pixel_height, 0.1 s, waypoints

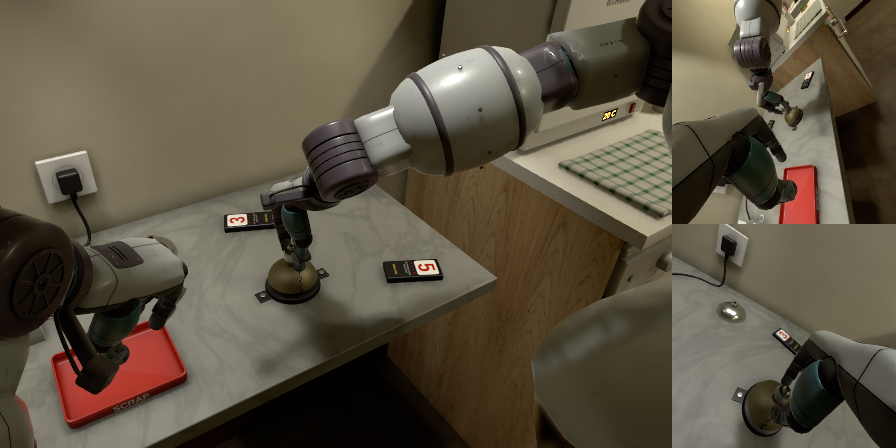R -59 565 711, -2 100 -1, -42 0 91, 17, tips 22 32 153, 23 84 155, 9 54 93. L -207 452 421, -24 95 21, -51 6 -86, 19, tips 21 -31 153, 22 -85 155, 9 -54 93. Camera 640, 1 58 81, 100 -2 0

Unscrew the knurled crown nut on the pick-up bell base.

R292250075501575498501t500500500i500500500m500501500 L137332188500500499499t500500500i500500500m500500500
